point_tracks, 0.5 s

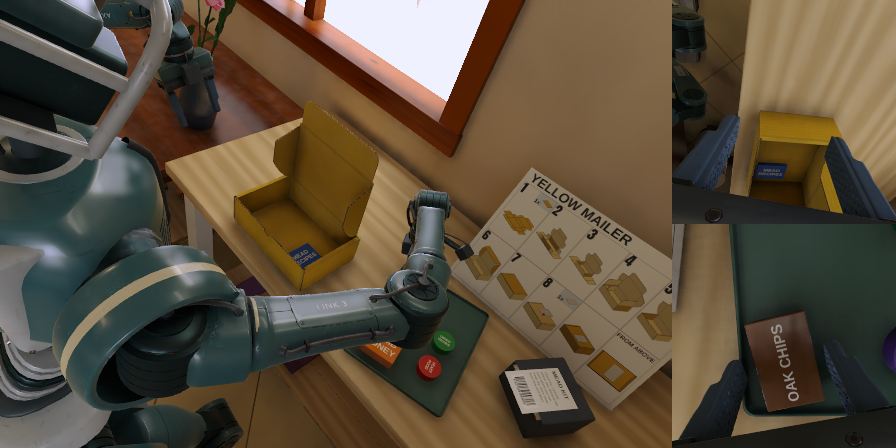R 187 123 973, 1 75 66, -38 62 -69, 63. L -295 -240 932, 12 74 66, 75 -50 43, 70. Base. Camera 773, 18 -67 -71
0: (424.8, 239.0, 0.894)
1: (422.6, 265.1, 1.002)
2: (413.3, 291.0, 0.945)
10: (178.6, 56.3, 0.853)
11: (216.5, 103.9, 0.952)
12: (179.4, 120.0, 0.913)
base: (0.000, 0.000, 0.000)

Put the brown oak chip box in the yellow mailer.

0: (424.7, 239.0, 0.894)
1: (420.9, 269.7, 0.991)
2: (415.2, 285.7, 0.956)
